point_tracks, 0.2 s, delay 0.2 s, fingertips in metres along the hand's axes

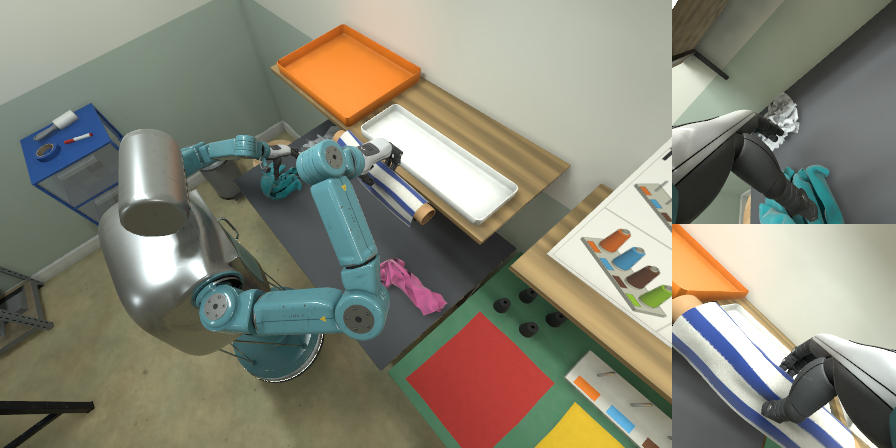R 105 -122 734, 32 33 89, 74 -68 -1, 43, tips 15 14 125, 21 71 125, 4 72 126. L -187 -217 1222, 13 49 86, -68 67 -28, 96, tips 15 12 123, 21 -106 124, 4 -107 125. Base. Camera 1073, -13 -49 -86
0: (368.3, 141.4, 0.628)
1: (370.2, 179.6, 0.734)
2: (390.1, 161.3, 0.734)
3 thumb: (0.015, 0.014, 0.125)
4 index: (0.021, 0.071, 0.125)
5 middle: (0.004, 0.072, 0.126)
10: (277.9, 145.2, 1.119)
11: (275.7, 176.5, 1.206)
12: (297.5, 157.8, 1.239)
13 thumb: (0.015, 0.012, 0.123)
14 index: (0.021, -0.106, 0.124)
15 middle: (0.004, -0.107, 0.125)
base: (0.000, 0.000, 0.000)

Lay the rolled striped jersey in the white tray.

0: (400.5, 118.4, 0.629)
1: (399.4, 158.2, 0.736)
2: (414.5, 144.5, 0.736)
3 thumb: (0.017, 0.037, 0.121)
4 index: (0.021, 0.058, 0.122)
5 middle: (0.004, 0.063, 0.123)
10: (277.9, 145.3, 1.120)
11: (275.8, 176.6, 1.206)
12: (297.6, 158.0, 1.239)
15 middle: (0.004, -0.106, 0.126)
